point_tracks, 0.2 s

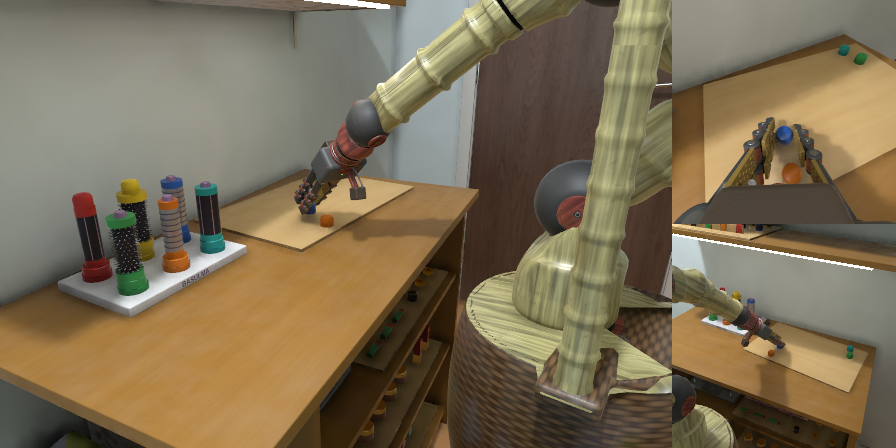R -56 -54 1085, -41 44 80, 81 -22 54, 28. Camera 390, -1 -93 -36
0: (331.7, 169.7, 0.989)
1: (300.4, 200.8, 1.071)
2: (318.8, 196.6, 1.098)

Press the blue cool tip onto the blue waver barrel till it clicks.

0: (325.5, 155.2, 0.950)
1: (294.5, 187.4, 1.035)
2: (308.8, 184.2, 1.055)
